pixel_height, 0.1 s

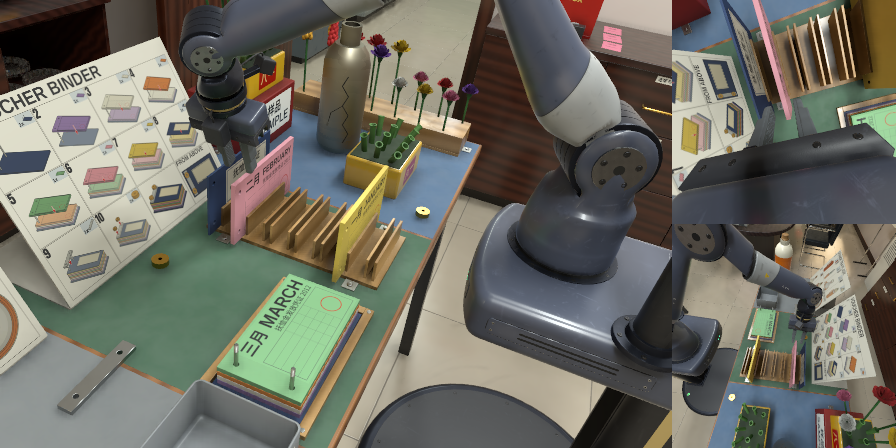R -102 456 792, 14 94 31, 92 -1 -39, 29. Base. Camera 621, 7 58 81, 99 -11 0

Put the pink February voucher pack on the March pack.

R239164158 B500500500
